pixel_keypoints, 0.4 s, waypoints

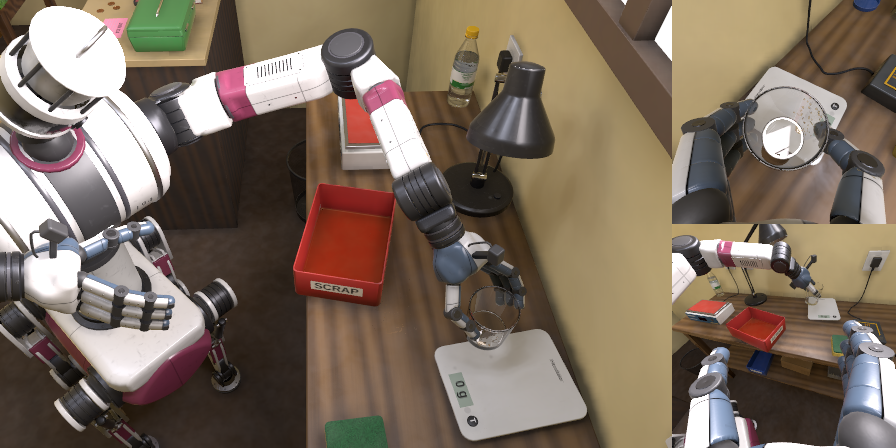R -249 60 711, 87 -2 50, 36 71 -60, 126, tips 0 -75 145, 23 74 147, 0 74 147, -23 74 147. L 251 144 858, 52 83 22, -76 56 -33, 69, tips 0 45 145, 23 -38 146, 0 -42 147, -23 -40 147. Camera 881, 0 -66 -75

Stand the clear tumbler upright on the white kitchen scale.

R214573500307507500323631500 L625558505652669493675623502t500470494i500516497m500517498r500517498
